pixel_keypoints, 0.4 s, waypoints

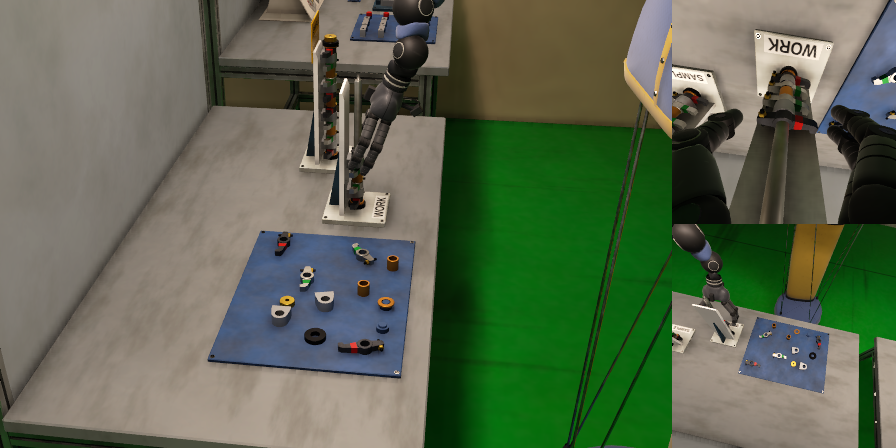R 60 -175 2000, -39 75 54, -7 55 -83, 117, tips 0 -67 178, 15 72 178, -15 73 178. Base. Camera 1022, 0 -86 -51

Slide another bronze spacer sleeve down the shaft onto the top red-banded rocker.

R552321498532366494529403502t500508499i500489500m500487501 B500500500
